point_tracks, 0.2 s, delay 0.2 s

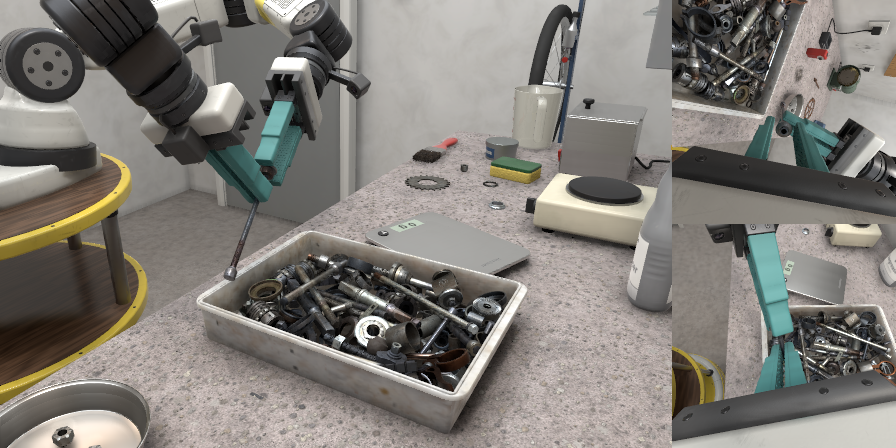R -97 -42 685, 43 57 70, 87 -6 -49, 6. L -83 -73 712, -23 82 -52, -17 -56 -81, 29. Camera 403, 0 -92 -40
0: (195.8, 119.8, 0.601)
1: (247.0, 189.5, 0.691)
2: (264.0, 187.5, 0.678)
10: (294.9, 98.7, 0.775)
11: (264.2, 152.4, 0.692)
12: (274.3, 177.5, 0.732)

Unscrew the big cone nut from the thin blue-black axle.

0: (195.6, 119.6, 0.601)
1: (248.7, 189.1, 0.689)
2: (262.0, 187.5, 0.680)
10: (294.7, 98.9, 0.775)
11: (267.0, 160.2, 0.704)
12: (271.1, 170.6, 0.720)
